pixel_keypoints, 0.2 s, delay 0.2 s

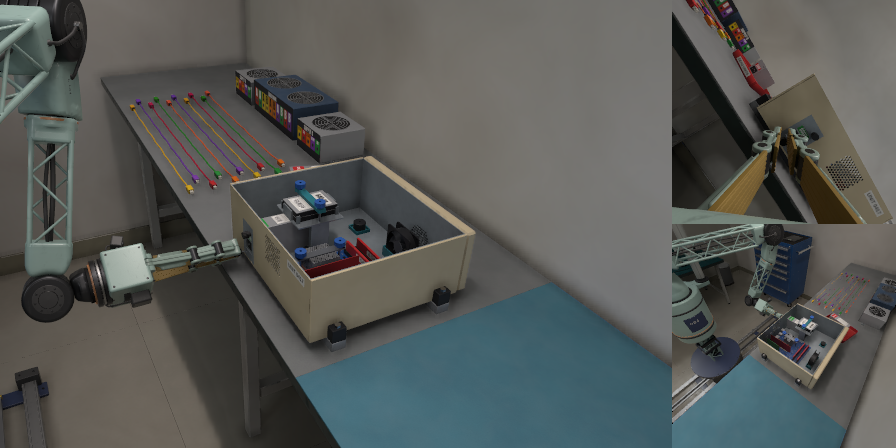R -225 56 1180, 87 -22 43, 34 -37 -86, 12. Base. Camera 1512, 5 -85 -52

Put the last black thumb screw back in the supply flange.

R338559502395541501396535506 B500500500
